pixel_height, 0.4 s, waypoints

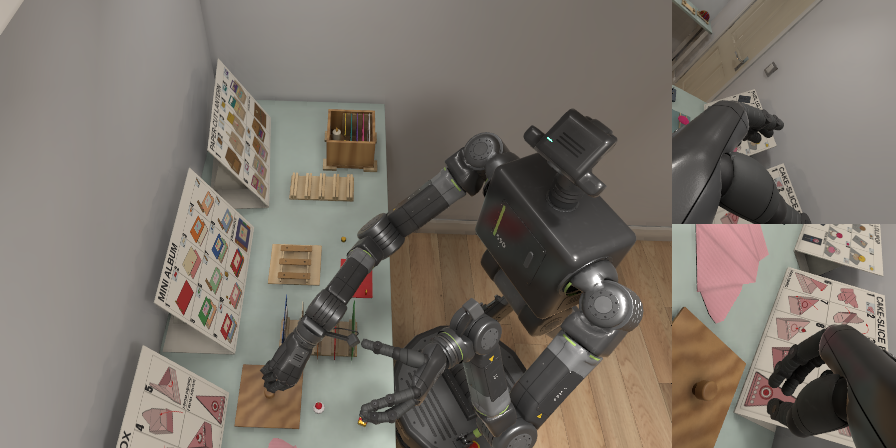R -127 1248 516, -57 81 12, -21 0 -98, 8, tips 14 35 125, 24 58 125, 6 59 125, -10 40 66, -21 39 60. L 67 898 372, -100 0 3, 3 5 100, 96, tips 15 12 123, 21 -106 124, 4 -106 125, -13 -107 122, -28 -104 102. Base. Camera 1393, 1 79 61, 100 -1 0

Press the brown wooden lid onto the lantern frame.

R273387067500500500531t501484500i500515500m500515500r500500500l500500500 L367375495500500500500t500500500i500500500m500500500 B500500500
